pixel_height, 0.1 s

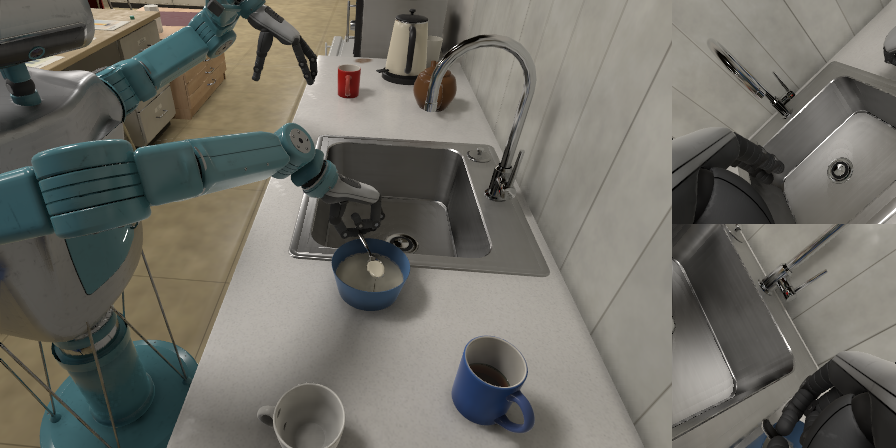R 61 491 594, 17 97 -14, 95 -13 28, 0, tips 18 35 107, 19 53 108, 6 38 69. L -105 311 908, 0 100 0, -100 0 8, 96, tips 15 12 123, 21 -106 124, 4 -106 125. Camera 560, 2 61 79, 100 -3 0

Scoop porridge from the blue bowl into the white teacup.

R362236069500500500500t500504498i500497498m500500500 L283076249
